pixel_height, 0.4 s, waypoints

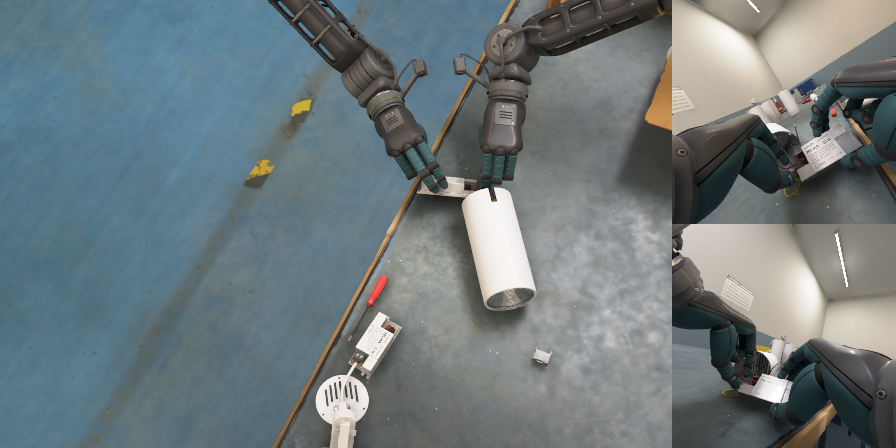R 66 1320 820, 48 63 -61, -1 -69 -72, 34, tips 16 22 124, 23 71 125, 7 71 125, -10 43 56. L 145 1318 806, -14 86 -50, 8 51 86, 4, tips 15 -33 125, 16 -61 126, 7 -44 74, -10 -40 66. Base. Camera 1352, -7 87 49, 100 8 0

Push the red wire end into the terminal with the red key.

R435179032500500500485t503530490i499485496m499487495r500499500 L485185032506490509501t500500500i500500500m500500500r500500499 B500500500
